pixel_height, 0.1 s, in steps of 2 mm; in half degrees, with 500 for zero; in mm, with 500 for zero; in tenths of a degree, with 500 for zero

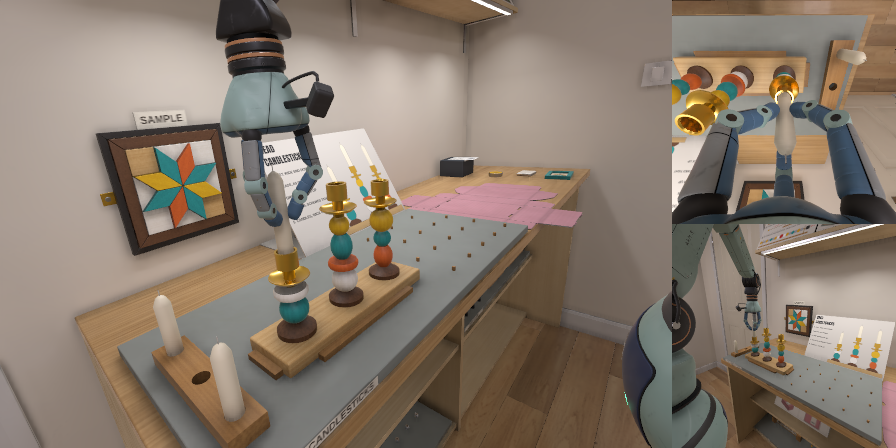R -76 100 380, 1 100 -1, -96 1 -28, 14, tips 0 -14 146, 14 8 146, -13 8 146. Base. Camera 1109, -3 31 95, 100 9 0

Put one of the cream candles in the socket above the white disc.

R281218499500500500486t500511494i486491492m513492492 B500500500
